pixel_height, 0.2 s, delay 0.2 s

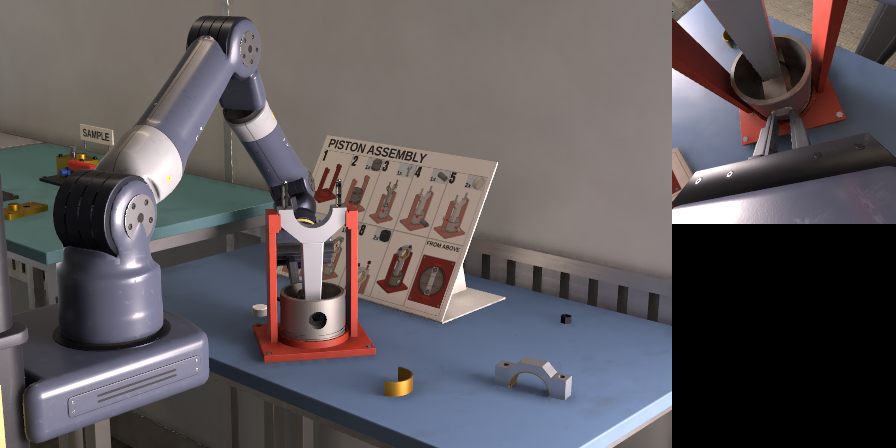R -51 565 1718, 13 71 -70, -98 -1 -19, 18. Base. Camera 624, 0 25 97, 100 0 0

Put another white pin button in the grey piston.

R299274084501487522526 B500500500
